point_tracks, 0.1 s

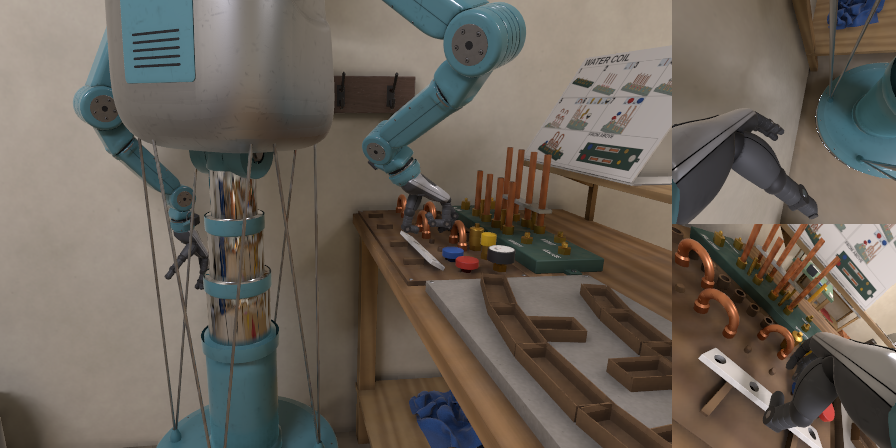R 195 23 992, 0 97 25, 99 -3 13, 25, tips 16 19 106, 16 75 107, 6 44 74. L -397 149 1243, -28 94 -22, -44 -32 -84, 96, tips 15 12 123, 21 -106 124, 4 -106 125. Base. Camera 1078, 0 -97 -25
0: (430.4, 177.6, 0.962)
1: (417.1, 234.4, 0.990)
2: (437.6, 233.7, 0.995)
3: (0.016, 0.019, 0.106)
4: (0.016, 0.075, 0.107)
5: (0.006, 0.044, 0.074)
10: (200.0, 236.4, 1.269)
11: (168.5, 274.1, 1.195)
12: (199.6, 284.0, 1.292)
13: (0.015, 0.012, 0.123)
14: (0.021, -0.106, 0.124)
15: (0.004, -0.106, 0.125)
base: (0.000, 0.000, 0.000)

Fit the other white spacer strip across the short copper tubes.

0: (427.5, 180.3, 0.961)
1: (414.1, 237.1, 0.988)
2: (434.8, 236.4, 0.994)
5: (0.006, 0.044, 0.075)
10: (200.0, 236.4, 1.269)
11: (168.5, 274.1, 1.195)
12: (199.7, 283.9, 1.292)
